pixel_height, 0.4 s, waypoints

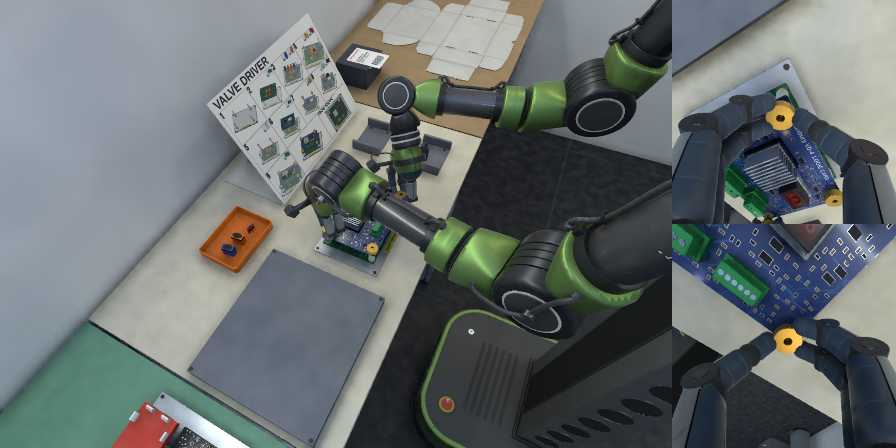R 120 714 593, 0 100 0, -30 0 95, 13, tips 0 -14 144, 12 16 147, -12 15 147. L -54 715 507, 0 100 0, -49 0 87, 13, tips 0 15 144, 12 -15 146, -12 -15 146. Base. Camera 766, -4 81 58, 100 5 0

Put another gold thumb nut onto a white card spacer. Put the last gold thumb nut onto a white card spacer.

R401194049500500500487t500515494i500486495m500485494 L326227048500500500487t500486494i500512495m500512495 B500500500
